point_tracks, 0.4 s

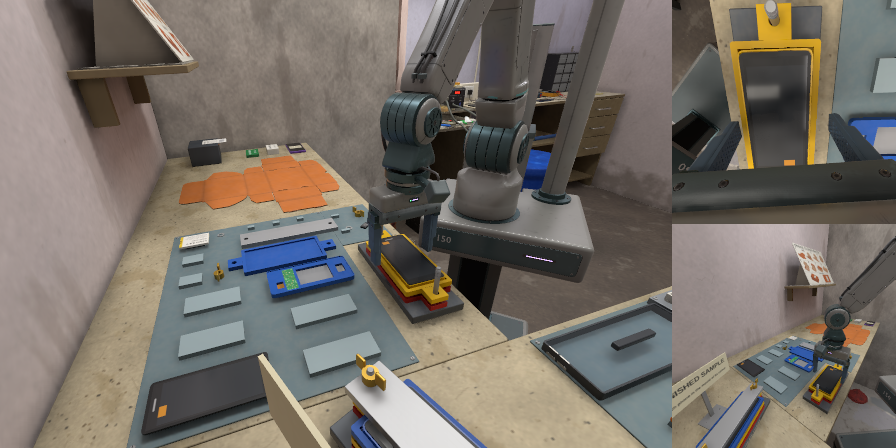R 117 46 575, 4 88 47, -93 20 -31, 94. Base. Camera 371, -4 -88 -47
0: (405.2, 185.5, 0.519)
1: (428.1, 242.0, 0.592)
2: (372.4, 256.7, 0.557)
base: (0.000, 0.000, 0.000)

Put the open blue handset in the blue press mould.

0: (361.2, 176.9, 0.508)
1: (376.1, 228.5, 0.606)
2: (344.9, 258.7, 0.522)
